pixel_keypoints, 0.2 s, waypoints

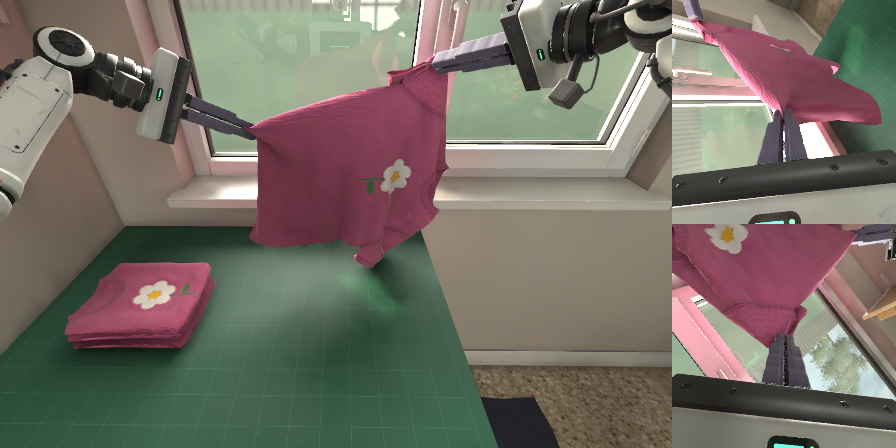R 178 -268 518, -63 -19 75, -64 -42 -64, 3. L -160 -171 574, 75 16 64, -27 96 7, 4. Base. Head 0 35. Camera 1321, 0 -82 -58

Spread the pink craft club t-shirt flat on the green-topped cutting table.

R689247486608282478604271483 L336338486407384486409369486 B500500500 E500499
